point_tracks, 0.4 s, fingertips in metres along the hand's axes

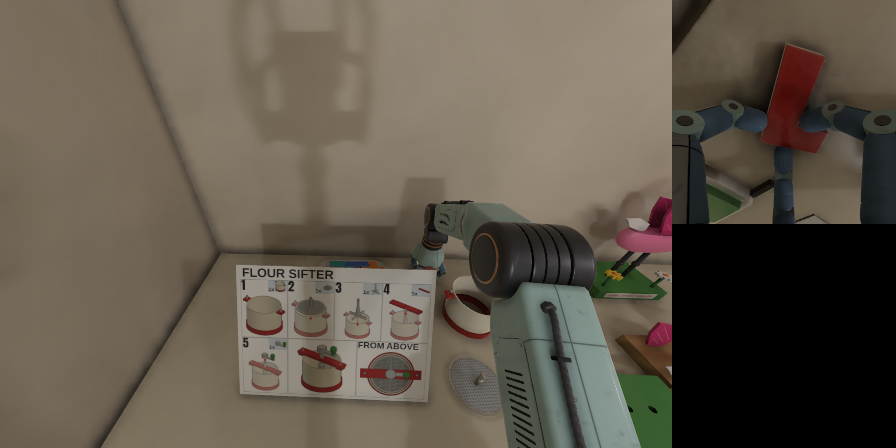R 291 182 796, 0 80 60, 30 57 -77, 31, tips 0 -25 133, 21 11 133, -20 11 132. Base. Camera 628, 0 -80 -60
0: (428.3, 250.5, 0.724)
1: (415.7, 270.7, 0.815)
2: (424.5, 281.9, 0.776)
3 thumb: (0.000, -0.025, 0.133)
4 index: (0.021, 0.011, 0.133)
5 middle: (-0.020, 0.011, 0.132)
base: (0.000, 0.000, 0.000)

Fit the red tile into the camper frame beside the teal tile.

0: (428.9, 248.6, 0.720)
1: (417.4, 270.7, 0.805)
2: (423.7, 278.7, 0.777)
3 thumb: (0.000, -0.021, 0.131)
4 index: (0.014, 0.008, 0.129)
5 middle: (-0.014, 0.008, 0.130)
